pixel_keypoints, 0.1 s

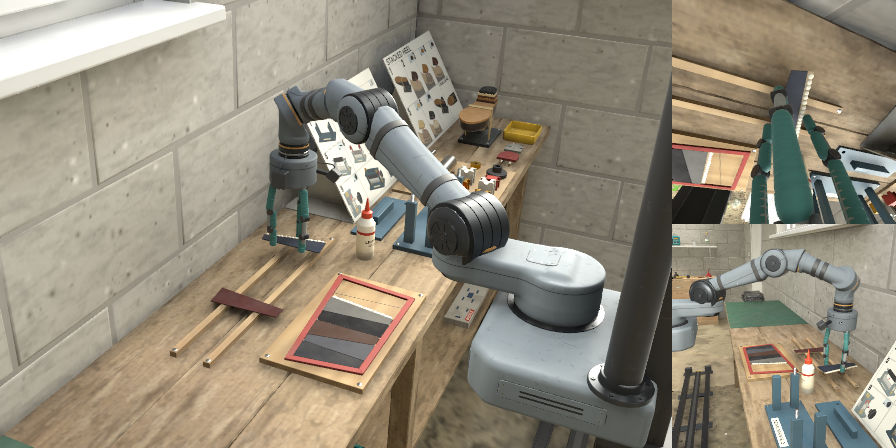R -97 34 1721, -5 91 42, -59 -36 72, 64. Base. Camera 855, 3 -89 -45

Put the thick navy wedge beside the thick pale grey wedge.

R464448486473535487453515485
